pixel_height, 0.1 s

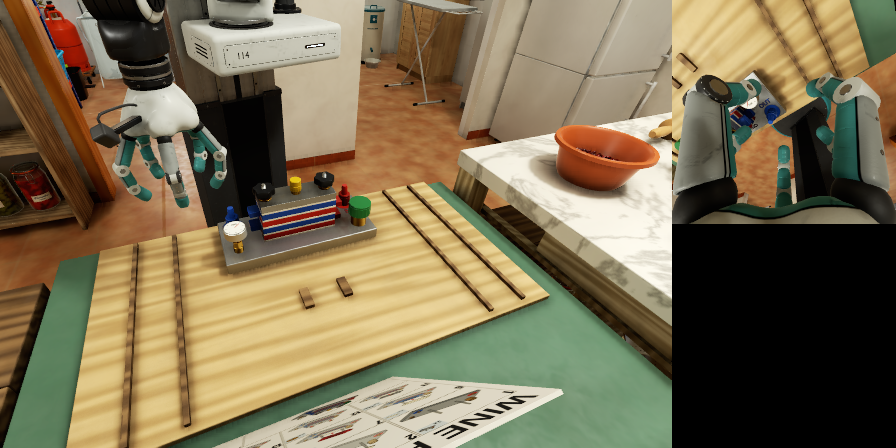R -241 297 468, 0 100 -1, -38 1 93, 91, tips 0 -54 147, 50 -16 147, 32 43 147, -31 43 147, -51 -17 147. Base. Camera 481, 2 63 78, 100 -3 0

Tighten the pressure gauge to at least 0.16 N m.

R149164208500503501521t500489500i511496500m507509500r493510500l489497500 B500500500
